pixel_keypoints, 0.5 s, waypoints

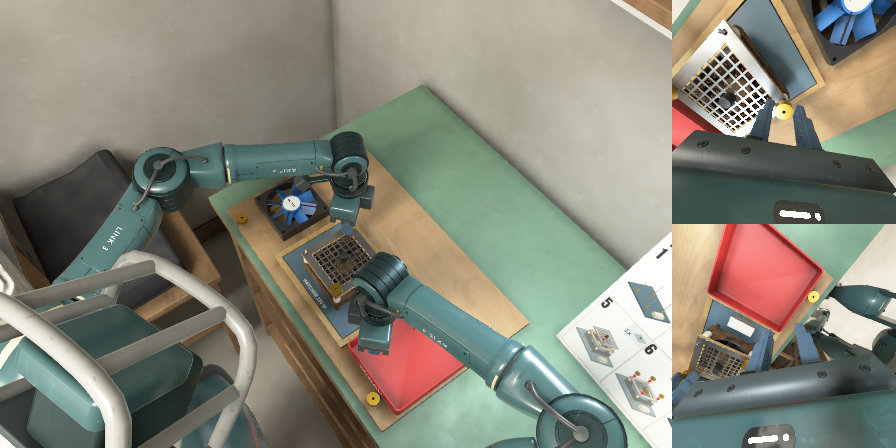R 67 189 945, 2 54 84, -17 83 -53, 32. L 28 -5 1125, 3 54 84, 25 -82 51, 29. Base. Camera 1854, -3 -54 -84

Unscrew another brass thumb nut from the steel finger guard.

R542623500541647500537690500 L512442501525490492501500509 B499500500
